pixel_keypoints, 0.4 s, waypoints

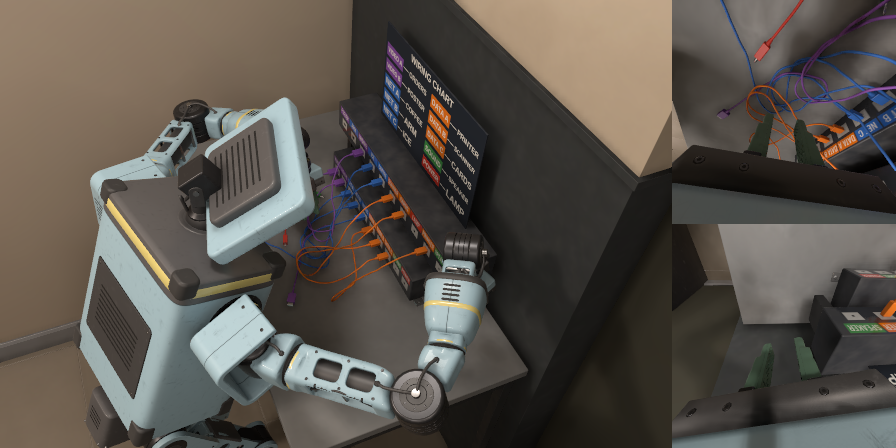R 304 152 1435, 26 48 84, -60 -60 53, 30. L -72 -32 1746, 19 84 50, 83 -41 38, 30. Base. Camera 1388, 1 -68 -74

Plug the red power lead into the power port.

L446430528458487520441490529 B500500500
